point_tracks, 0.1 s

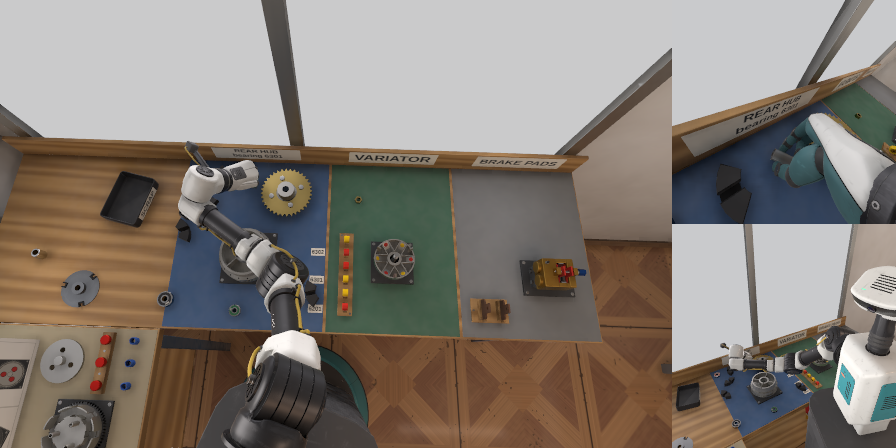R -270 -139 1147, -13 11 99, 87 -46 16, 6, tips 15 32 124, 15 61 126, 6 44 67, -10 40 59, -21 39 54. Base. Camera 1074, 1 -32 -95
0: (239.4, 166.0, 1.029)
1: (240.2, 178.3, 1.145)
2: (248.1, 174.5, 1.150)
3: (0.015, 0.032, 0.124)
4: (0.015, 0.061, 0.126)
5: (0.006, 0.044, 0.067)
6: (-0.010, 0.040, 0.059)
7: (-0.021, 0.039, 0.054)
base: (0.000, 0.000, 0.000)

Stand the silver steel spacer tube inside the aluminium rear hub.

0: (237.9, 171.2, 1.020)
1: (238.6, 183.9, 1.135)
2: (244.3, 180.1, 1.139)
3: (0.016, 0.042, 0.121)
4: (0.017, 0.050, 0.123)
5: (0.006, 0.044, 0.064)
6: (-0.010, 0.041, 0.058)
7: (-0.021, 0.040, 0.052)
